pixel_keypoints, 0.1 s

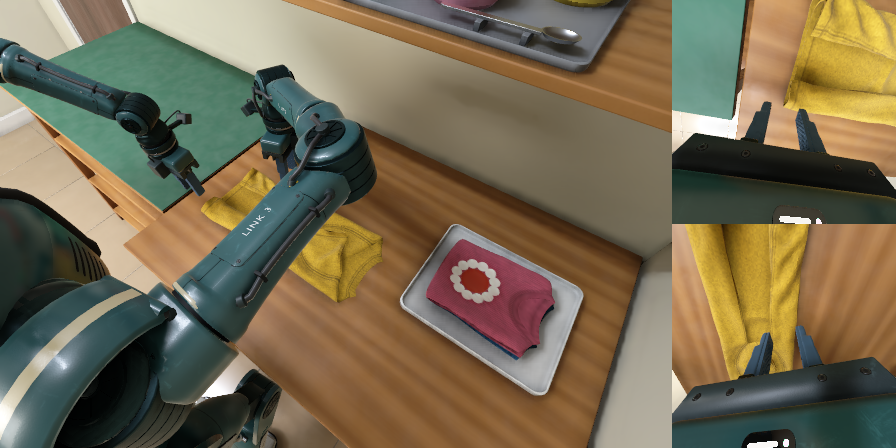R -109 -123 803, 1 63 78, 32 -74 59, 33. L -339 -88 828, 16 57 81, 82 38 -43, 36. Base. Camera 1492, -1 -59 -81

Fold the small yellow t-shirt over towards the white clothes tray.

R441349504442425507455404503 L330387496365449497349437497 B500500500
